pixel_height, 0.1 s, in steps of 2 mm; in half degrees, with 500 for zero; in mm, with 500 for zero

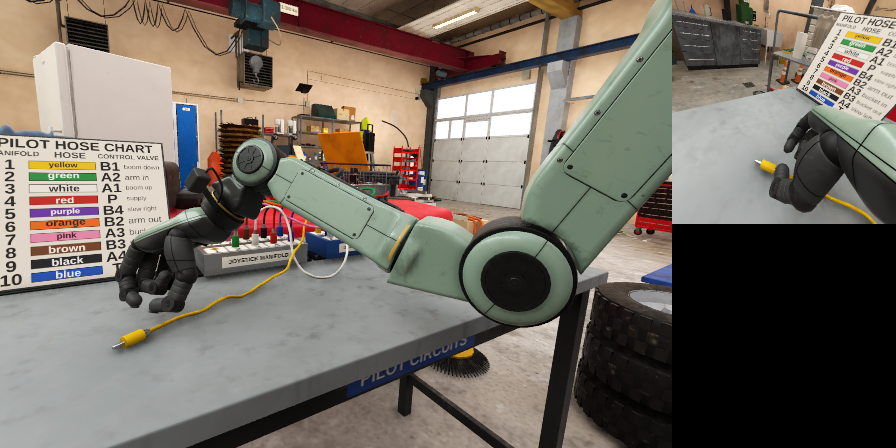R -260 214 442, -16 92 -36, -91 0 41, 11, tips 22 35 128, 23 77 130, 8 53 90, -13 49 80. Camera 1100, 1 18 98, 100 -4 0

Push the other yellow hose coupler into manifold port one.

R135329433500503500501t500500501i499501500m500500500r500500499
